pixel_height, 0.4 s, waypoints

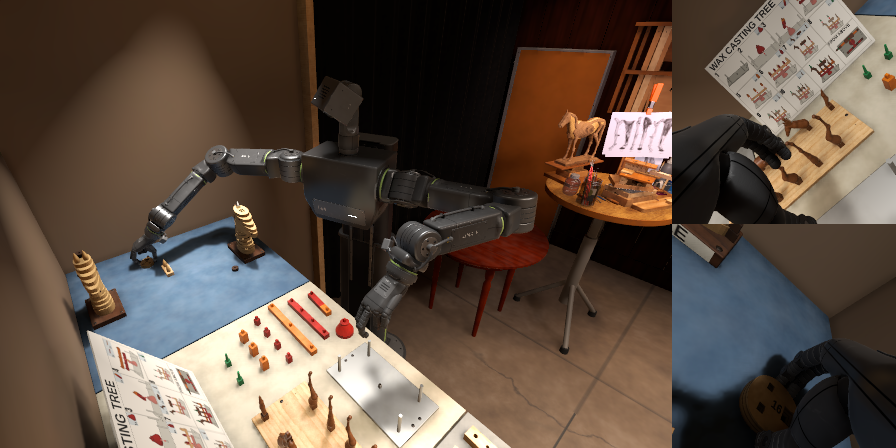R -733 777 1064, -6 99 9, -94 -2 -35, 37, tips 12 15 104, 20 65 105, 6 63 105, -8 34 53, -18 33 48. L 74 558 529, 0 100 0, 79 0 61, 53, tips 12 -7 105, 20 -72 105, 5 -72 105, -8 -33 55, -18 -33 50. Base. Camera 789, -1 51 86, 100 2 0

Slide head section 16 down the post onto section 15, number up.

R144257029500500499485t502516497i499491499m500492498r500500497l501500498 L374323231500500500499t500500500i500500500m500500500r500500500l500500499 B500500500
